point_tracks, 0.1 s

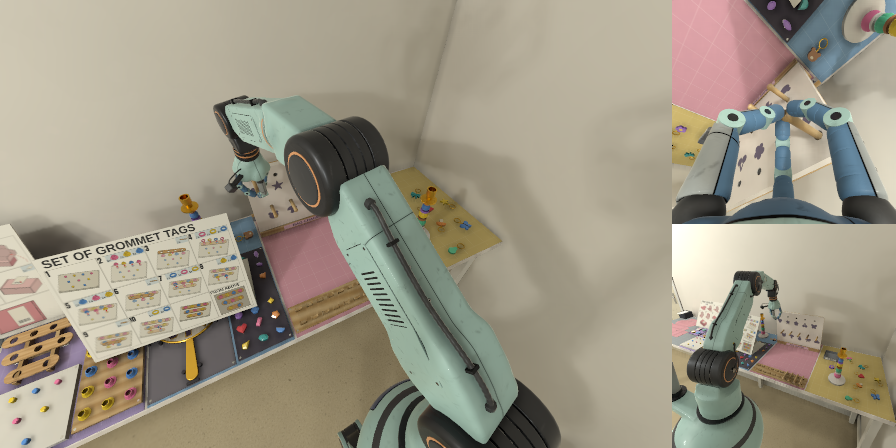R -231 -94 756, -8 54 84, -63 -68 37, 8, tips 0 -8 144, 13 5 145, -13 5 145. Base. Head -25 47. Camera 1562, 0 -68 -73
0: (249.2, 161.6, 0.655)
1: (260.0, 194.3, 0.751)
2: (255.1, 188.4, 0.761)
3: (0.000, -0.008, 0.144)
4: (0.013, 0.005, 0.145)
5: (-0.013, 0.005, 0.145)
base: (0.000, 0.000, 0.000)
head: (-0.436, 0.821)

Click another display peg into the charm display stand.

0: (248.9, 161.0, 0.657)
1: (259.0, 192.8, 0.754)
2: (255.5, 188.6, 0.762)
3: (0.000, -0.007, 0.143)
4: (0.002, 0.004, 0.141)
5: (-0.002, 0.003, 0.140)
